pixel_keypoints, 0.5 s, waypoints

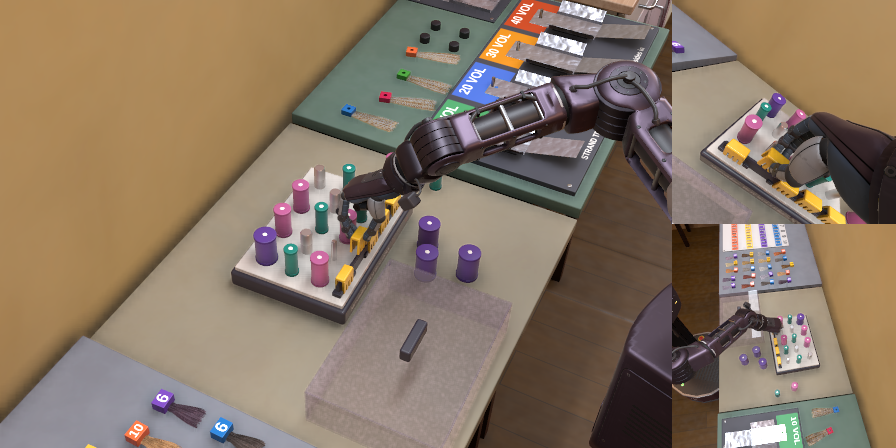R 36 12 1327, -6 79 61, -90 -30 30, 11, tips 13 27 104, 20 51 105, 5 51 105, -8 35 48, -18 35 43. Base. Camera 1049, -1 -71 -70

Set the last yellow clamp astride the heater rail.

R529417504527519504515513502t501512497i499494498m500494497r500500500l501500500 B500500500
